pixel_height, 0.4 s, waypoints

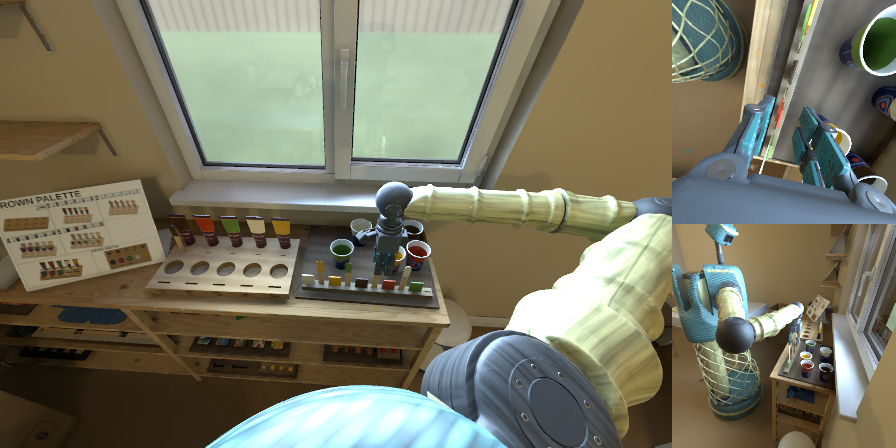R 137 591 480, 0 100 -1, 9 1 100, 36. Base. Head -37 42. Camera 741, 0 67 74, 100 0 0

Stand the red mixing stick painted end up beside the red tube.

R381264146500500500464 B500500500
